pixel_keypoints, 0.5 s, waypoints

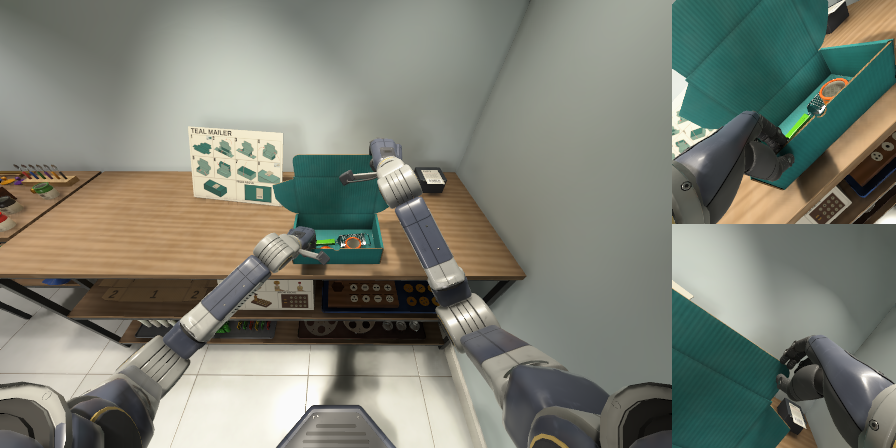R 109 -175 648, 0 5 100, 0 -100 5, 19, tips 16 46 122, 21 80 125, 4 79 125, -13 73 121, -27 75 109. L -84 88 722, 5 55 83, -24 81 -53, 0, tips 17 -39 123, 23 -52 126, 4 -50 124, -12 -46 121, -28 -50 109. Base. Head 0 45. Camera 640, 0 -71 -70

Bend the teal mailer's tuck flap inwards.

R544429517537433515536419501t501500500i500495500m499497499l499500501 L467510501472545497474533504t496476489i496520490m500502499r500501499l500500500 B500500500 E500500
